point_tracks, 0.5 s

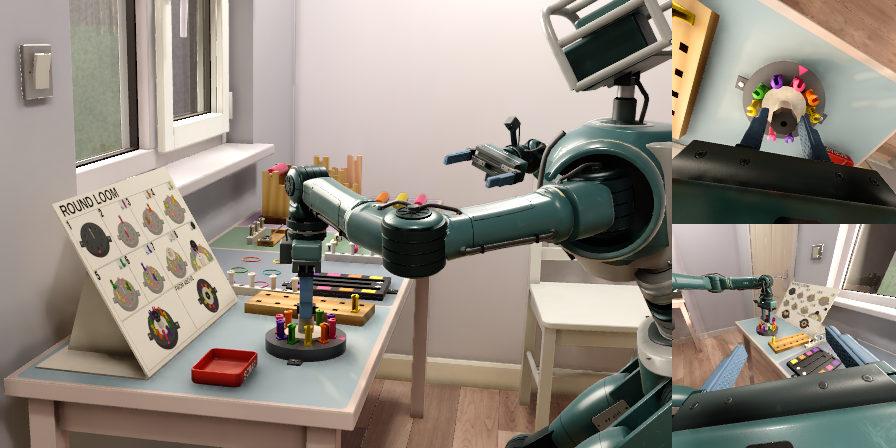R 280 -112 1850, -76 19 -63, -64 -43 64, 110. L -50 139 1489, -2 98 21, 2 21 -98, 42. Base. Camera 1259, 2 -98 -21
0: (505.6, 161.1, 1.925)
1: (492.4, 182.1, 1.809)
2: (446.7, 157.4, 1.891)
10: (306.4, 236.0, 1.464)
11: (304.9, 311.3, 1.459)
12: (305.4, 300.2, 1.520)
base: (0.000, 0.000, 0.000)

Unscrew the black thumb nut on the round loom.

10: (306.1, 236.0, 1.465)
11: (292.4, 309.6, 1.466)
12: (317.3, 301.9, 1.512)
